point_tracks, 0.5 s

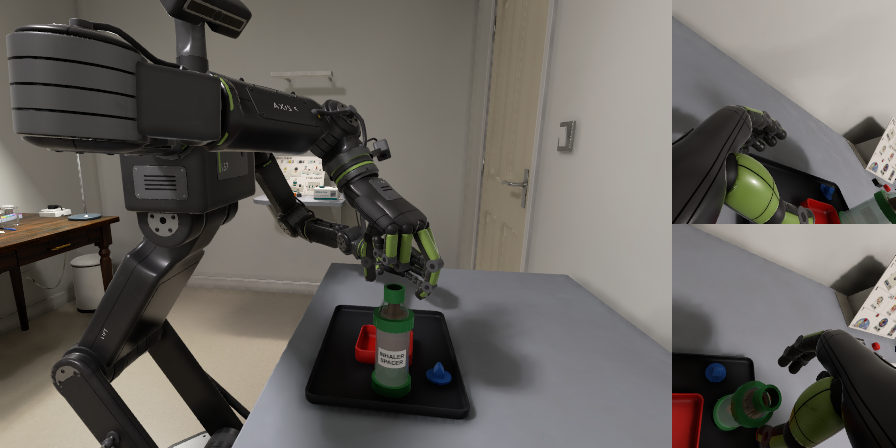R 81 74 505, -1 98 20, 76 14 -63, 67, tips 15 6 124, 23 87 125, 6 88 125, -10 40 66, -21 39 60. L 139 95 771, -4 34 -94, -100 -1 4, 80, tips 15 1 124, 21 -94 125, 4 -94 125, -12 -95 122, -28 -94 107. Base. Camera 345, 0 -98 -20
0: (399.2, 188.9, 0.481)
1: (368.9, 271.1, 0.533)
2: (424.8, 286.0, 0.478)
3: (0.015, 0.006, 0.124)
4: (0.023, 0.087, 0.125)
5: (0.006, 0.088, 0.125)
6: (-0.010, 0.040, 0.066)
7: (-0.021, 0.039, 0.060)
10: (396.1, 246.1, 0.884)
11: (378.3, 269.0, 0.773)
12: (427.3, 269.9, 0.769)
13: (0.015, 0.001, 0.124)
14: (0.021, -0.094, 0.125)
15: (0.004, -0.094, 0.125)
16: (-0.012, -0.095, 0.122)
17: (-0.028, -0.094, 0.107)
base: (0.000, 0.000, 0.000)

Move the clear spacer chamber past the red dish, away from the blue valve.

0: (395.7, 226.4, 0.498)
1: (367.4, 302.9, 0.549)
2: (420.8, 320.1, 0.495)
3: (0.015, 0.007, 0.124)
5: (0.006, 0.086, 0.125)
10: (396.2, 246.1, 0.884)
11: (378.4, 269.0, 0.773)
12: (427.5, 269.9, 0.769)
15: (0.004, -0.095, 0.125)
17: (-0.028, -0.096, 0.107)
